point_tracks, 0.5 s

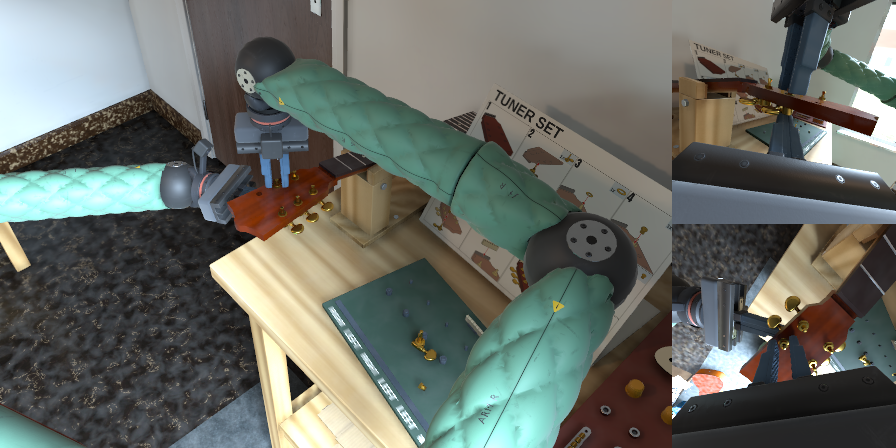R -99 -76 1052, 1 71 71, 100 -4 3, 16. L -107 -41 1091, 90 15 -40, -40 66 -64, 0. Base. Camera 1719, -1 -70 -71
0: (270.0, 118.3, 0.967)
1: (264.8, 178.1, 1.051)
2: (286.6, 177.2, 1.052)
10: (215.8, 190.2, 1.140)
11: (270.5, 202.9, 1.085)
12: (275.8, 195.6, 1.098)
base: (0.000, 0.000, 0.000)

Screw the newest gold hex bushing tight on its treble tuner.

0: (269.6, 118.4, 0.966)
1: (269.3, 178.1, 1.051)
2: (281.5, 177.6, 1.052)
10: (216.1, 189.2, 1.138)
11: (270.6, 201.2, 1.082)
12: (275.9, 193.9, 1.095)
